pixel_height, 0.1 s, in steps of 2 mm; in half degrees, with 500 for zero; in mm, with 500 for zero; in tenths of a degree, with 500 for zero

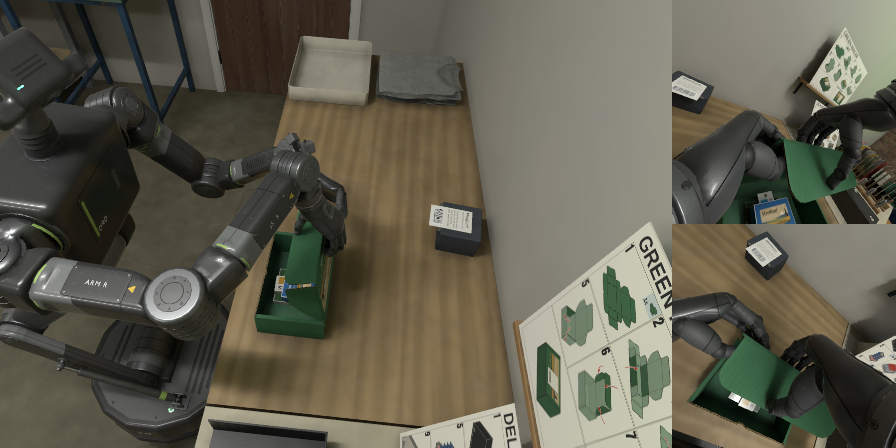R -13 811 604, -32 95 4, 94 32 -10, 59, tips 16 7 124, 21 81 126, 4 81 125, -12 81 121, -27 82 110. L 11 818 656, -7 23 -97, -99 11 10, 2, tips 13 -39 123, 18 -56 124, 2 -56 124, -12 -58 120, -28 -57 109. Base. Camera 1822, 3 78 62, 100 -4 0

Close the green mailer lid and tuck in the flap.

R315238503500500501482t499510500i500497500m500498499r500495500l500495500 L326221500501500501498t501467482i502518491m502512493r500502499l502502500 B500500500
